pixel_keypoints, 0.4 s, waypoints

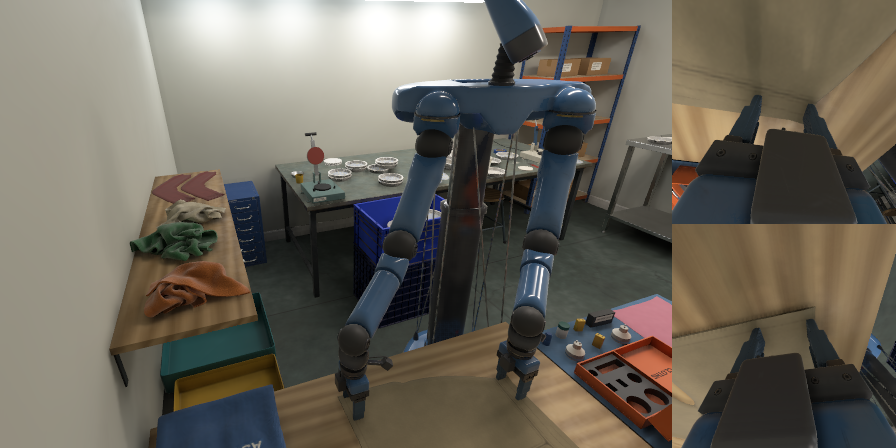R 46 480 984, 2 90 44, -33 -41 85, 62. L 485 446 1020, 2 90 43, -36 -40 84, 61. Base. Camera 1676, -2 -90 -44

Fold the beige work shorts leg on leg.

R516718502522784506512750499 L681690501662722501684756501 B500500500
